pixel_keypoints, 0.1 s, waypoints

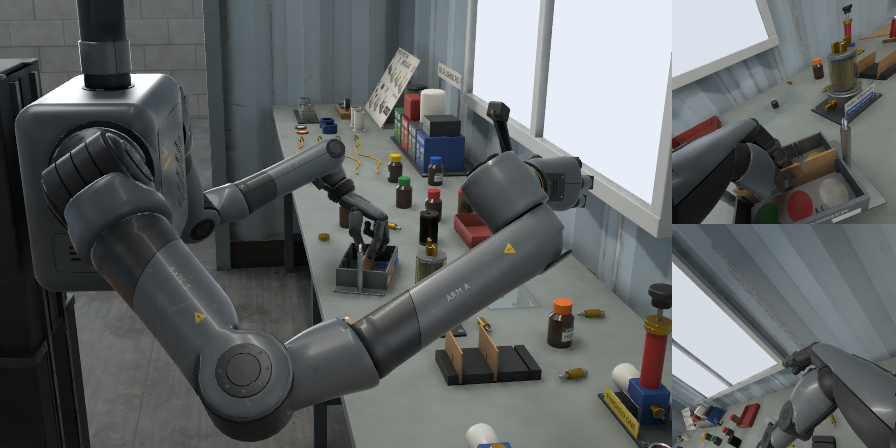R 261 -72 1086, -13 -11 99, 99 3 13, 96, tips 17 -13 122, 29 106 123, 6 107 125, -18 107 121. L 71 62 1764, 1 100 4, -99 0 12, 0, tips 17 -38 123, 24 -51 124, 6 -54 124, -14 -43 56. Base. Camera 692, 0 -94 -33

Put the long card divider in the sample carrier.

R728426500 L531457500527539500536539500t500502500i500497501m500497500r500501500 B500500500
